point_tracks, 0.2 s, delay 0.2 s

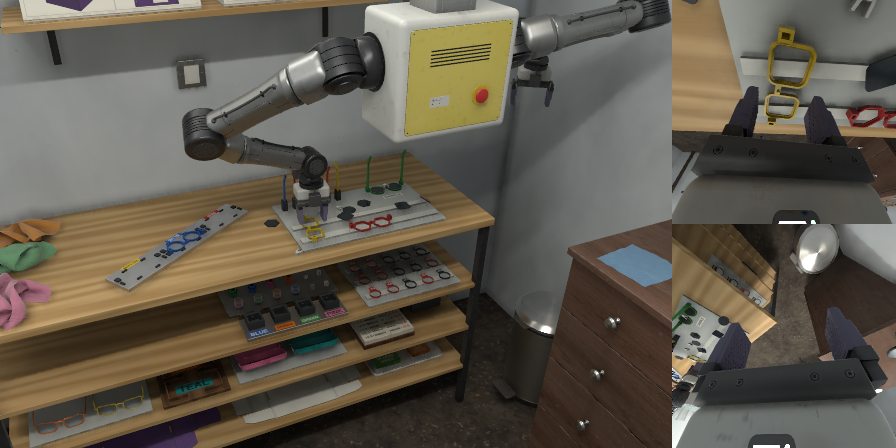R 605 -386 1936, -1 86 51, 98 10 -15, 94. L -70 -22 1801, 0 86 51, 96 -14 24, 58. Base. Camera 959, 0 -86 -51
0: (535.4, 61.2, 1.875)
1: (510.1, 98.2, 1.945)
2: (547.7, 100.6, 1.928)
10: (310.3, 178.5, 1.740)
11: (323.9, 213.8, 1.811)
12: (297.9, 217.4, 1.792)
base: (0.000, 0.000, 0.000)

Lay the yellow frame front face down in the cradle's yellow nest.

0: (535.4, 61.1, 1.875)
1: (510.1, 98.1, 1.945)
2: (547.7, 100.5, 1.928)
10: (310.7, 182.3, 1.746)
11: (324.2, 217.2, 1.816)
12: (298.2, 220.8, 1.798)
